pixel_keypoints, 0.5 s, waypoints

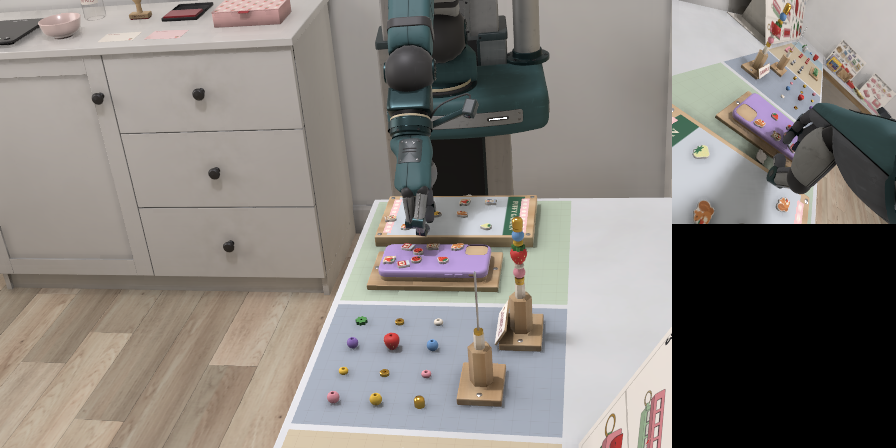R 132 8 1443, 18 89 42, -26 46 -85, 10, tips 18 29 107, 18 65 108, 6 43 73. Camera 733, -12 -88 -46

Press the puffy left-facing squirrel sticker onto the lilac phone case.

R591365559621463548613478549t500500500i500500500m500500500
